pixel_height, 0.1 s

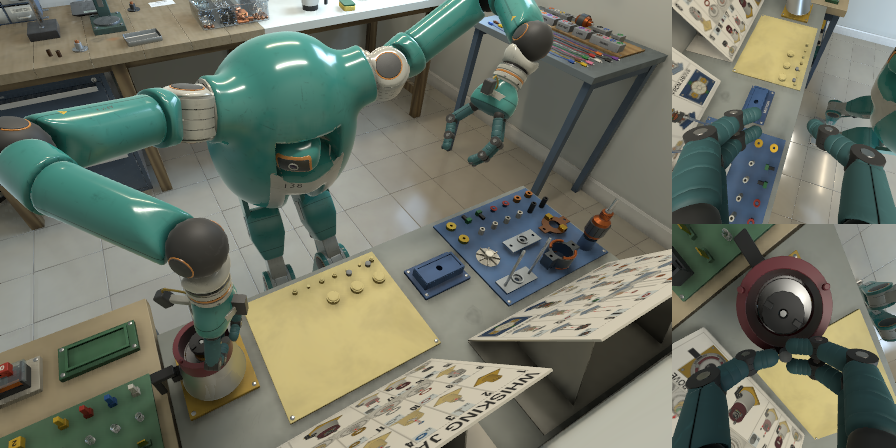R -171 593 297, -4 100 -2, 4 2 100, 7, tips 0 -14 130, 12 10 131, -12 9 130. L 264 472 664, -48 76 -43, -67 -1 74, 50, tips 0 34 146, 12 -33 147, -12 -33 147. Base. Camera 709, 1 72 69, 100 -1 0

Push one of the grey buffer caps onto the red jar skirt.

R225343117500500500503t500500500i500503500m500503500 L461149237500500500499t500501500i500500499m500500499
